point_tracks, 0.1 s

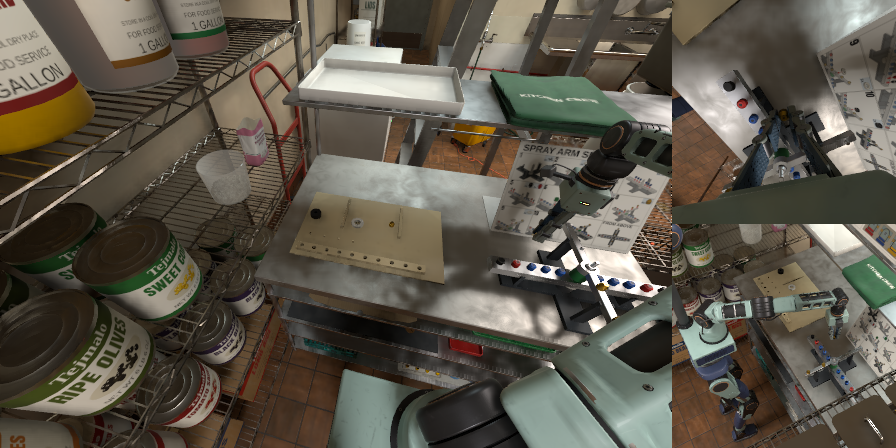R 570 24 689, 0 66 75, 48 -66 58, 16. Base. Camera 677, 0 -66 -75
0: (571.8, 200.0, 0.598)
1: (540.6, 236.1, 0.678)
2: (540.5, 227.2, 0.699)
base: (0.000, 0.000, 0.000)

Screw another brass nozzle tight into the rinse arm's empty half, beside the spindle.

0: (598.9, 203.0, 0.582)
1: (564.2, 237.6, 0.666)
2: (562.7, 232.2, 0.678)
